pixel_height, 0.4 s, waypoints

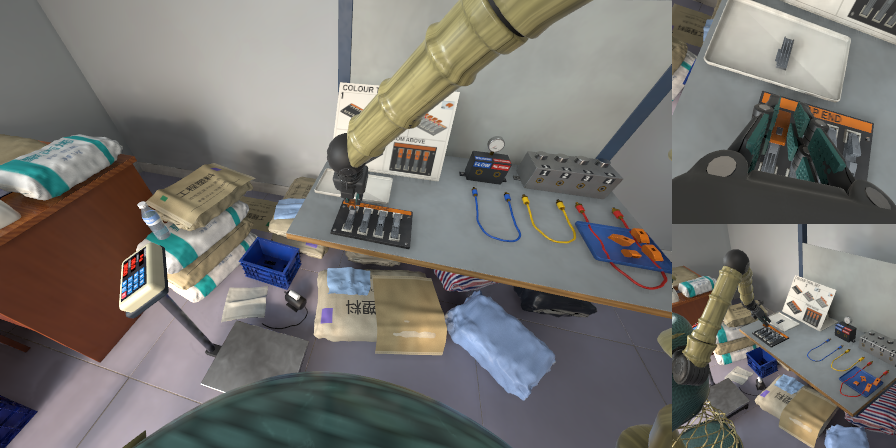R 53 465 598, 13 85 51, 97 1 -26, 21. Head 13 45. Camera 545, 0 70 71, 100 0 0

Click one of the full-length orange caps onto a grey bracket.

R353194076500500500479
